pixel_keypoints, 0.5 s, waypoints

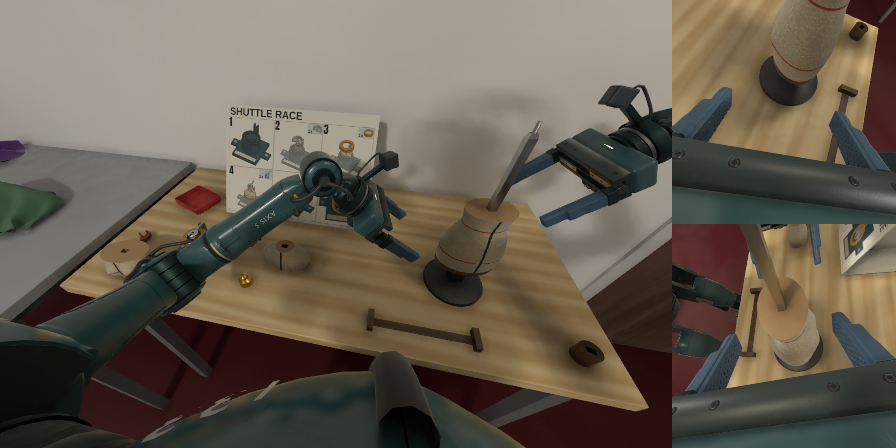R 319 -44 405, -77 48 43, -1 -67 74, 97. L 135 17 483, 77 47 44, 0 68 -73, 105. Base. Head 11 43. Camera 485, 0 -73 -68

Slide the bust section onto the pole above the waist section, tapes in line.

R801395491 L503467506556548505543477511 B500500500
